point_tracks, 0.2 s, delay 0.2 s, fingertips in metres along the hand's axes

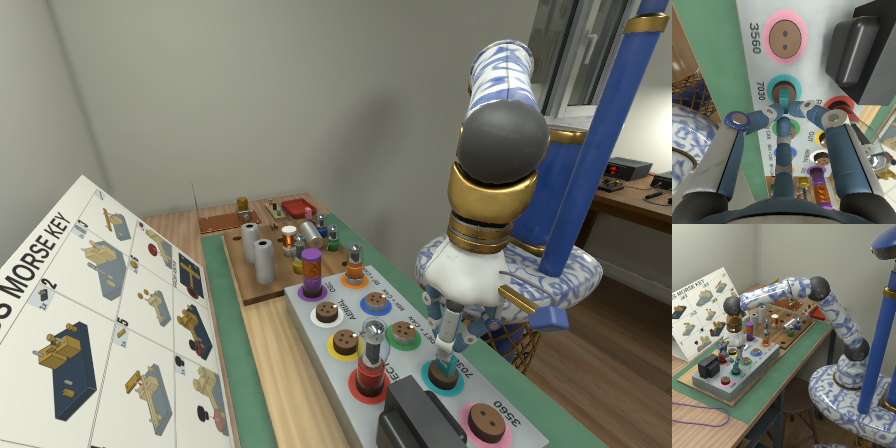R 146 150 389, -1 89 45, -100 -4 6, 7, tips 0 -9 147, 13 7 147, -10 6 147. Base. Camera 434, 1 -90 -44
0: (468.6, 262.0, 0.335)
1: (459.8, 340.8, 0.388)
2: (438.1, 339.4, 0.389)
3 thumb: (0.000, -0.009, 0.147)
4 index: (0.013, 0.007, 0.147)
5 middle: (-0.010, 0.006, 0.147)
base: (0.000, 0.000, 0.000)

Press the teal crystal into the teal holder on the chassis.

0: (468.6, 262.3, 0.335)
1: (457.1, 340.9, 0.388)
2: (441.0, 339.9, 0.389)
3 thumb: (0.000, -0.004, 0.147)
4 index: (0.005, 0.003, 0.147)
5 middle: (-0.004, 0.003, 0.147)
